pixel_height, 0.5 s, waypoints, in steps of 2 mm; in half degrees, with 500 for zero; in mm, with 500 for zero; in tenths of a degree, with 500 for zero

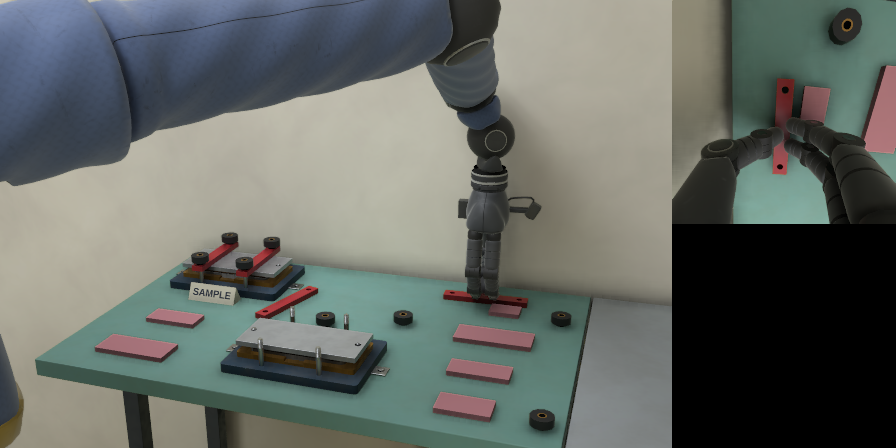R 246 547 1311, 0 100 0, -31 0 -95, 1, tips 0 -12 175, 15 12 176, -15 11 177. Base. Camera 1376, -1 31 95, 100 2 0

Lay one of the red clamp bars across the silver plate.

R479276425500493500499t500510496i500493497m500491497 B500500500
